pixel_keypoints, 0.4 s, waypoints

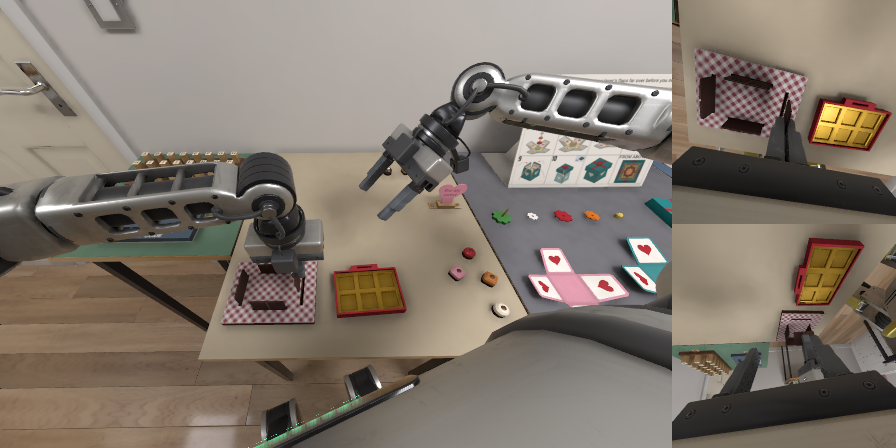R 73 -48 415, -59 65 48, 34 74 -59, 70. L -72 87 422, 4 63 78, 100 -5 -1, 2. Base. Head -20 50. Camera 1267, 0 -64 -77

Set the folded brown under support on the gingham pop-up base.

R599396480563454559588501565 L454531572468582554459582553 B500500500 E501500
